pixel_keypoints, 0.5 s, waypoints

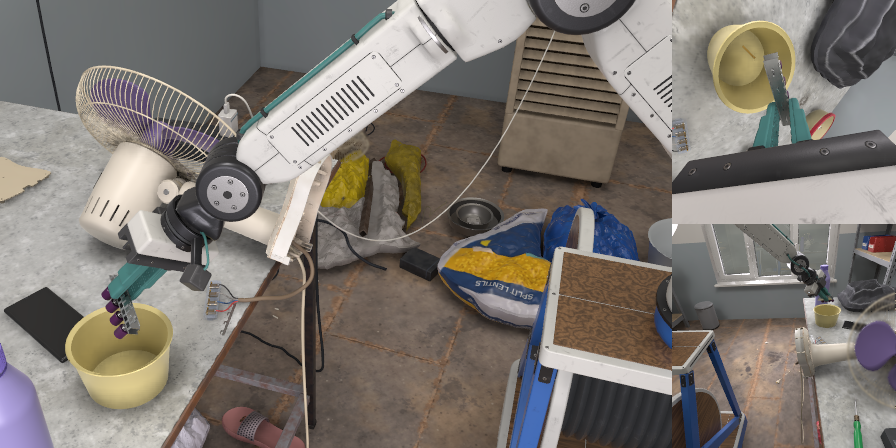R -272 83 979, -68 61 41, -61 -17 -77, 15. Camera 796, 1 -81 -58

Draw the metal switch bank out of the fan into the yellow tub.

R330552526292639524279638536
